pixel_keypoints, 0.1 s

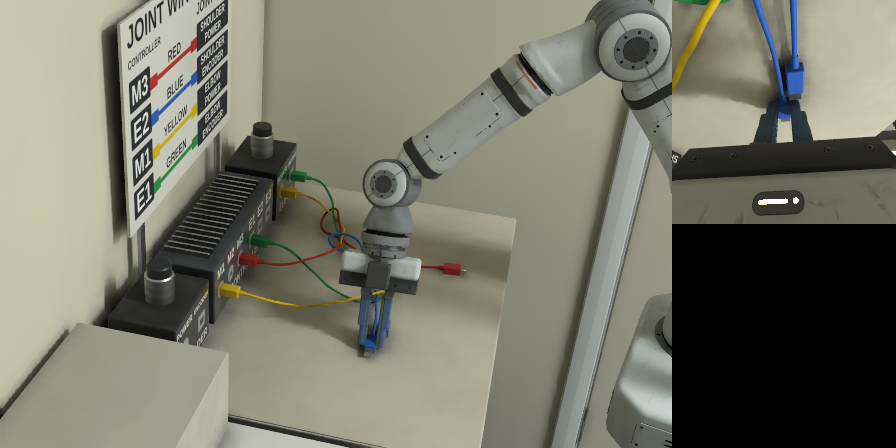R 52 163 1419, -13 99 10, 98 14 -12, 15. Camera 868, 6 -86 -50

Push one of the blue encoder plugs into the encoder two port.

R546534498528654497541657498
